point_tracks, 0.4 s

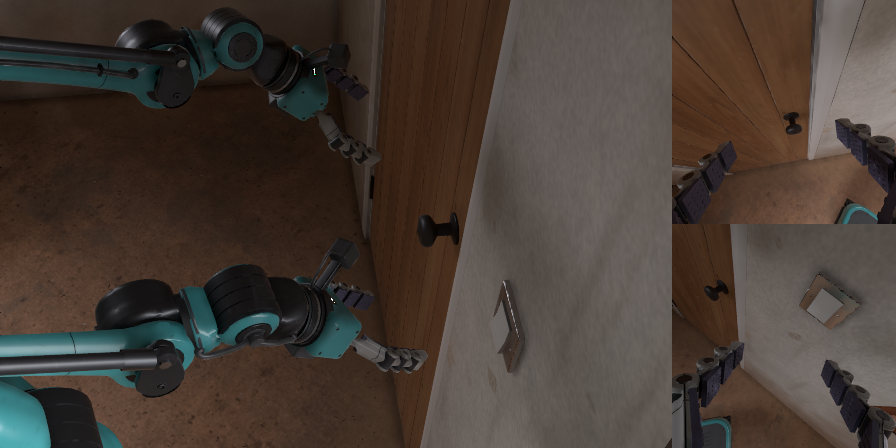R 65 127 1150, 62 18 76, 55 59 -59, 96. L 47 -138 1346, 69 37 62, 12 79 -60, 116. Camera 2261, 1 -60 -80
0: (326.0, 317.8, 1.059)
1: (361.4, 297.5, 1.184)
2: (417.6, 360.6, 1.116)
10: (308.0, 87.3, 1.272)
11: (375.1, 161.9, 1.305)
12: (361.9, 91.6, 1.387)

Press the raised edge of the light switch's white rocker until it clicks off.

0: (320.5, 318.4, 1.058)
1: (351.9, 293.0, 1.190)
2: (417.3, 366.8, 1.109)
10: (307.3, 87.1, 1.272)
11: (374.4, 161.7, 1.305)
12: (361.3, 91.3, 1.387)
